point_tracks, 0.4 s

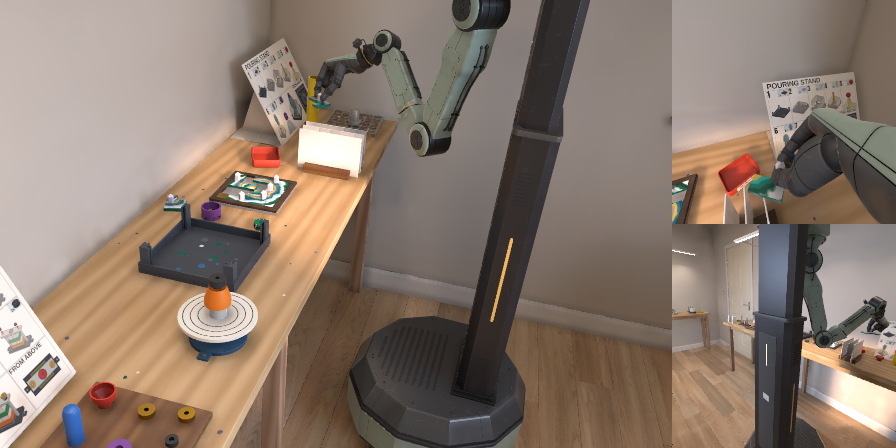R -47 -416 2065, -51 85 8, -61 -43 66, 2, tips 20 40 148, 21 70 150, 8 53 77, -13 50 68. Base. Camera 1678, 8 -87 -49
0: (339.5, 60.1, 2.055)
1: (322.3, 93.9, 2.058)
2: (318.2, 91.9, 2.073)
3: (0.020, 0.040, 0.148)
4: (0.021, 0.070, 0.150)
5: (0.008, 0.053, 0.077)
6: (-0.013, 0.050, 0.068)
base: (0.000, 0.000, 0.000)

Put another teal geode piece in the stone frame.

0: (314.0, 66.5, 1.990)
1: (300.4, 102.7, 1.984)
2: (295.3, 101.0, 1.995)
3: (0.021, 0.047, 0.147)
4: (0.023, 0.063, 0.148)
